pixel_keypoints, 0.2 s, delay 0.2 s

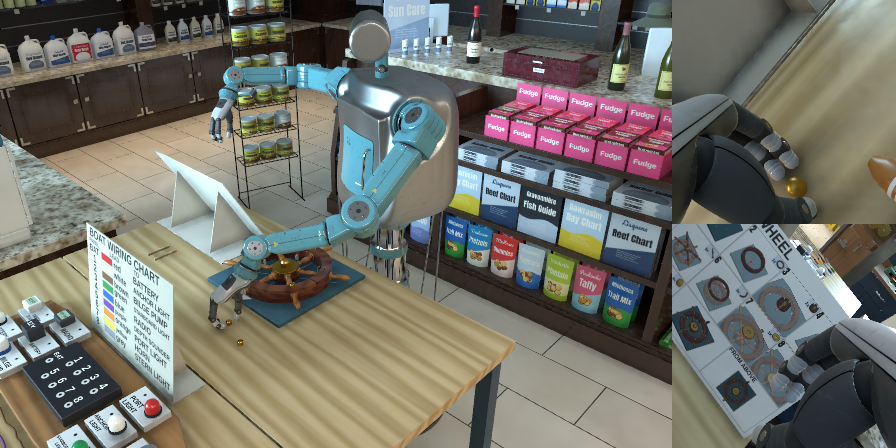R -408 -318 2186, 3 88 47, -51 41 -75, 32, tips 15 23 124, 21 71 126, 4 71 125. L -292 258 1620, 3 88 47, 82 -29 49, 29, tips 16 -25 124, 21 -69 126, 4 -69 125. Base. Camera 991, -3 -88 -47

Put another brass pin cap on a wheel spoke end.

R384321500392367498384371502t500500500i500500500m500500500 L387585500399636499386644502t499495500i500507500m500505500 B500500500
